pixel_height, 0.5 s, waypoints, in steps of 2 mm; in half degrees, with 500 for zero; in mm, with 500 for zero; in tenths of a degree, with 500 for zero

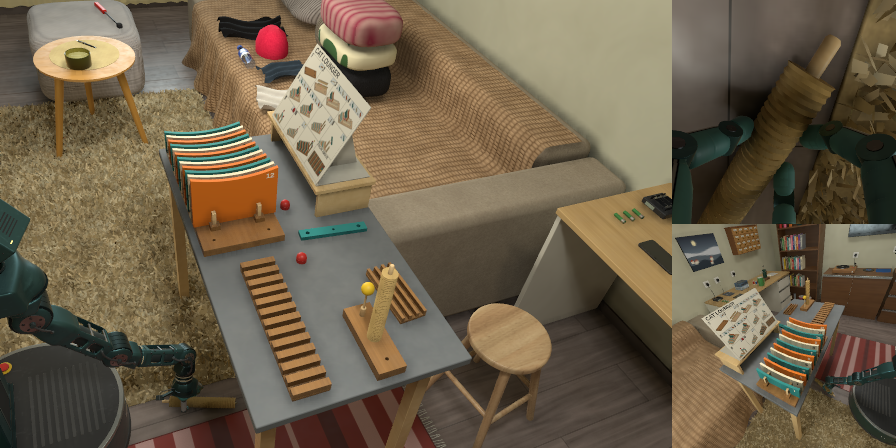R -328 1983 1198, -1 98 21, -4 -21 98, 38, tips 0 -36 153, 20 11 150, -20 11 150. Base. Camera 2014, 8 66 75, 99 -11 0

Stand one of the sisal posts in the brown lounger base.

R186394025500499501482t500534486i476486485m524486484 B500500500
